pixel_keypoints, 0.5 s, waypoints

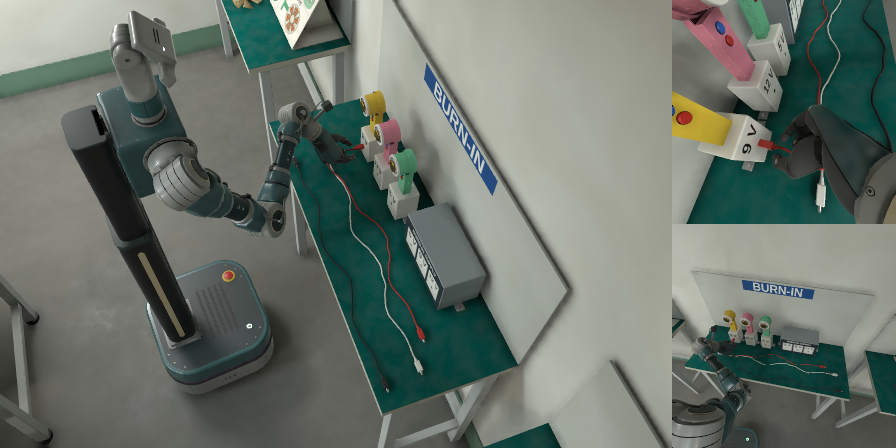R 44 -226 1978, 61 -5 79, 31 93 -18, 11, tips 15 28 124, 15 65 125, 6 43 74, -10 40 66, -22 39 59. Base. Camera 2396, 0 -54 -84

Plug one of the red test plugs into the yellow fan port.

R490385500513383500515393501t500507500i501493500m500500500r500500501l500500500 B500500500
